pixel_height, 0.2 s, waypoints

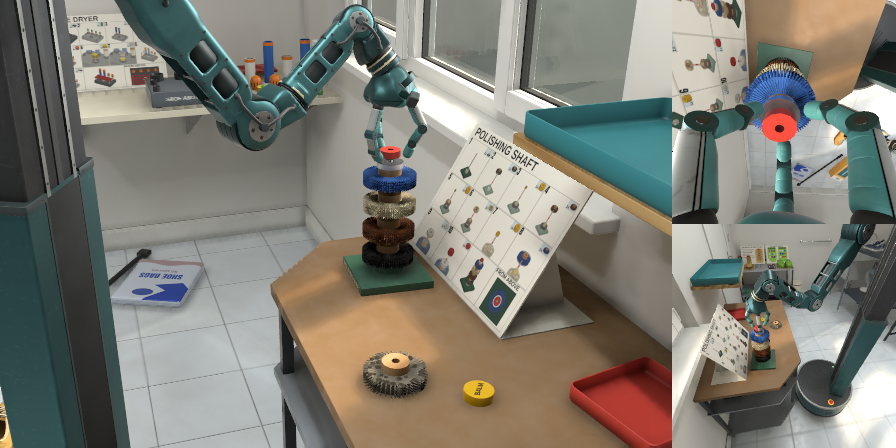R 100 477 1430, 0 100 -1, -99 0 13, 52, tips 0 -34 152, 29 17 152, -30 17 153. Base. Camera 749, 0 40 91, 100 0 0

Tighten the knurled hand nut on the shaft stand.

R376150274501500500499t500500500i500500500m500501500 B500500500
